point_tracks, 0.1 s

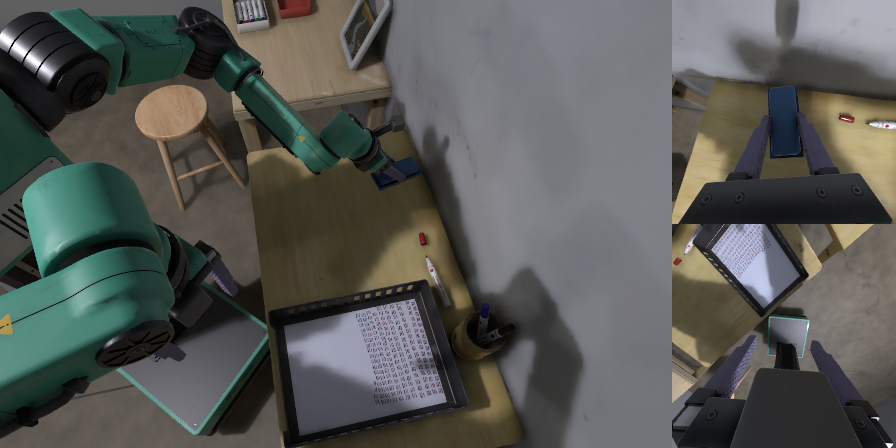R -156 111 454, 1 48 88, -55 74 -39, 80. L 137 -127 899, 53 17 83, 42 80 -43, 39. Camera 854, -1 -48 -88
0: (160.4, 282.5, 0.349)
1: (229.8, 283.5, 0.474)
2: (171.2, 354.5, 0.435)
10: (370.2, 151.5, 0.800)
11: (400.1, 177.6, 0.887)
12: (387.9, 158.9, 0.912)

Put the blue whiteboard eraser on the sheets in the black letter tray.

0: (160.5, 283.2, 0.348)
1: (230.2, 283.9, 0.474)
2: (171.6, 355.1, 0.434)
10: (365.6, 169.3, 0.769)
11: (392.7, 187.8, 0.865)
12: (388.4, 181.0, 0.873)
